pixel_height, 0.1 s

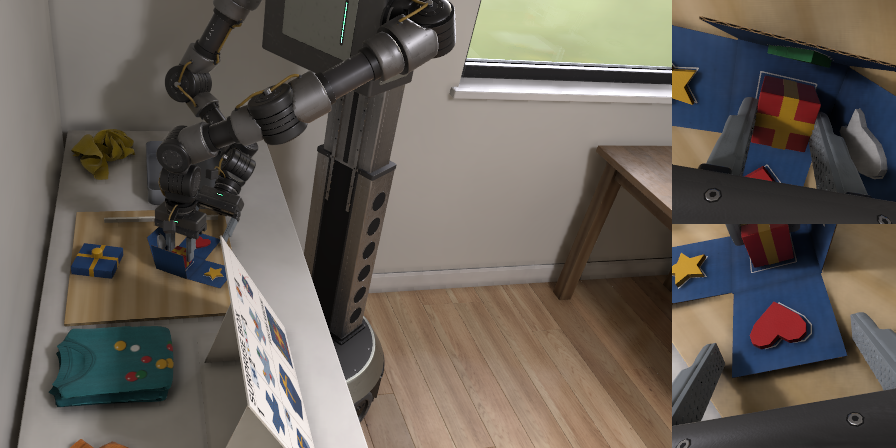R -199 1014 1378, -28 57 -77, -94 0 34, 97. L -240 995 1268, 0 100 0, -94 0 33, 39. Base. Camera 1040, 8 56 82, 99 -14 0

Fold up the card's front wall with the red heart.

R204233026500500500482 L180253041500500500494 B500500500
